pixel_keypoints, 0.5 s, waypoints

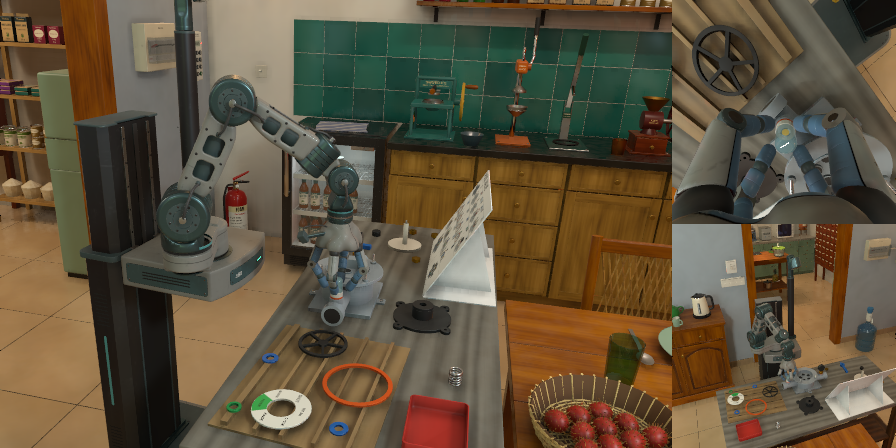R 4 141 1384, -3 94 34, 23 -32 92, 41, tips 0 -29 157, 30 0 157, 0 31 157, -29 0 157. Base. Camera 705, 3 -94 -34

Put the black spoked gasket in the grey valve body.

R502505495497584493503567498t500497500i502500500m500500500r498500500
